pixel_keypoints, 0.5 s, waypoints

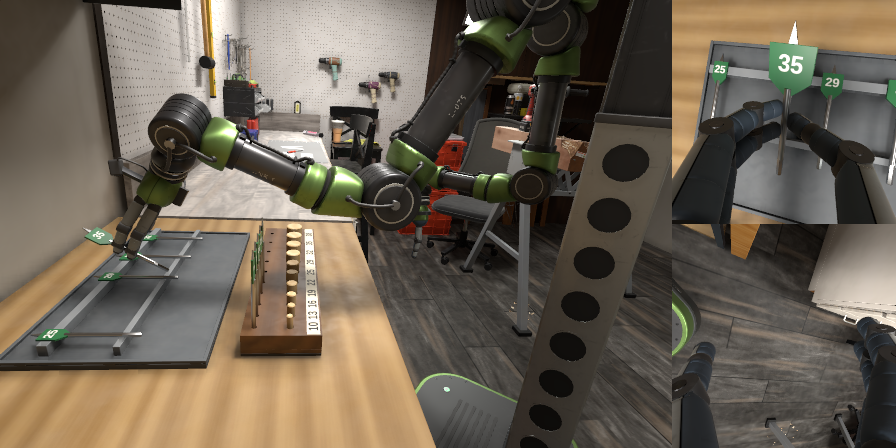R 233 54 1331, -33 77 55, -42 -64 64, 126, tips 0 -75 146, 12 74 147, -12 74 147. L -352 39 648, -49 87 5, -18 -15 97, 2, tips 0 11 145, 12 -9 147, -12 -9 146. Base. Camera 1177, 6 -94 -34

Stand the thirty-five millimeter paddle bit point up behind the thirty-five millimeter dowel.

R581481500577543500555501500i500500500m500500500 L432467676379505653378509666t500490496i500508497m500507497 B500500500
